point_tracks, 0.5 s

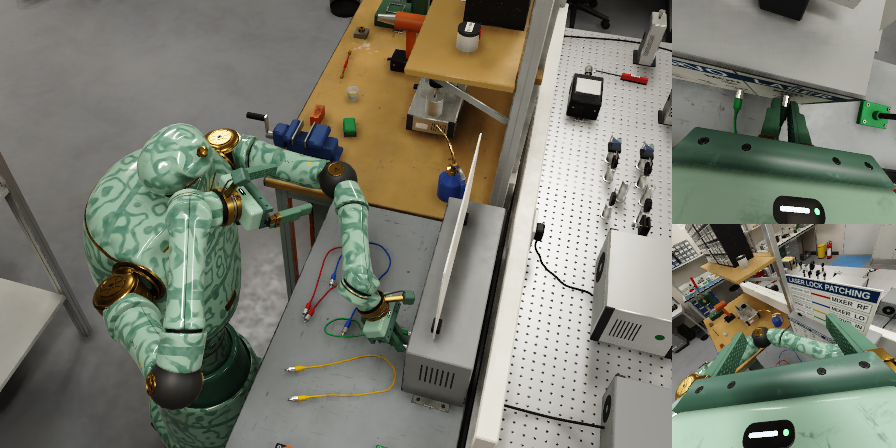R -92 -66 1279, 77 -24 59, 58 65 -49, 110. L 151 278 1568, 49 70 52, -31 70 -65, 12. Base. Camera 1475, -1 -67 -75
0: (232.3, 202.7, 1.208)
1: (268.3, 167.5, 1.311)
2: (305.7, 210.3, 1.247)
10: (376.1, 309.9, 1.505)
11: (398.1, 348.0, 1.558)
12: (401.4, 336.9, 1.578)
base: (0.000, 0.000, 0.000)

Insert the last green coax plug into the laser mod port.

0: (234.8, 204.0, 1.208)
1: (270.6, 168.7, 1.310)
2: (308.1, 211.7, 1.247)
10: (376.6, 309.9, 1.505)
11: (399.2, 345.8, 1.561)
12: (401.3, 338.9, 1.574)
base: (0.001, 0.000, 0.000)
